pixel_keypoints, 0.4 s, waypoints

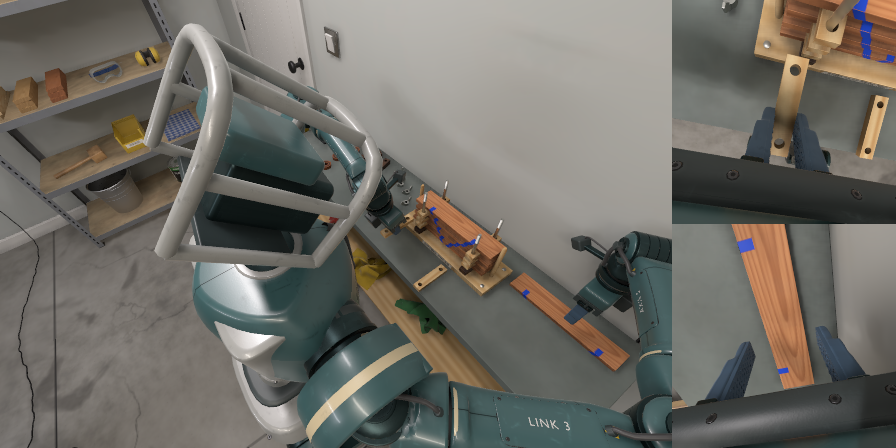R 527 180 664, 11 64 76, 84 -47 28, 66. L 154 7 844, 39 43 81, 54 61 -58, 21. Base. Camera 750, -11 -64 -76

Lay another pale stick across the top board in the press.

R776582500 L546421386562465407557459394
